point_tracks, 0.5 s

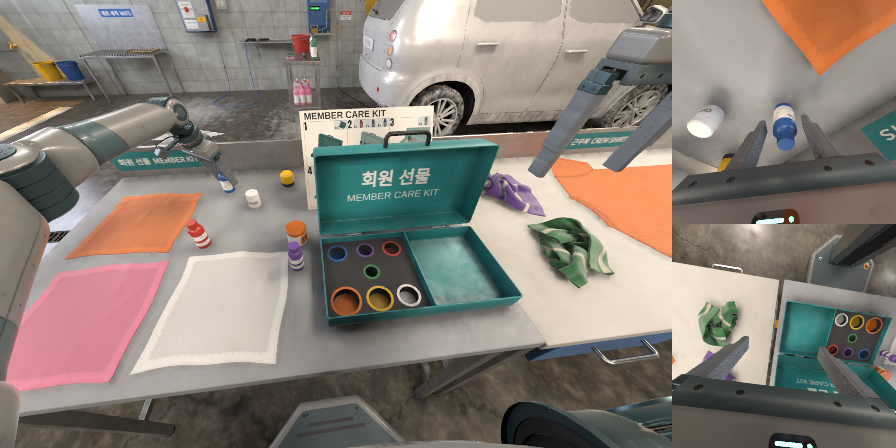R 393 -96 362, 0 71 70, -99 8 -9, 128. L -391 -160 796, 15 48 86, -88 -34 34, 64. Base. Head -7 45. Camera 1349, 0 -71 -71
0: (652.6, 76.9, 0.277)
1: (618.7, 161.0, 0.368)
2: (536.3, 166.6, 0.355)
10: (202.8, 152.5, 0.693)
11: (216.8, 174.9, 0.811)
12: (233.6, 181.2, 0.782)
base: (0.000, 0.000, 0.000)
head: (-0.120, 0.781)

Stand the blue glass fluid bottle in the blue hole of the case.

0: (652.6, 77.0, 0.277)
1: (618.7, 161.0, 0.368)
2: (536.3, 166.6, 0.356)
10: (202.9, 152.5, 0.693)
11: (217.6, 175.2, 0.810)
12: (232.9, 180.9, 0.783)
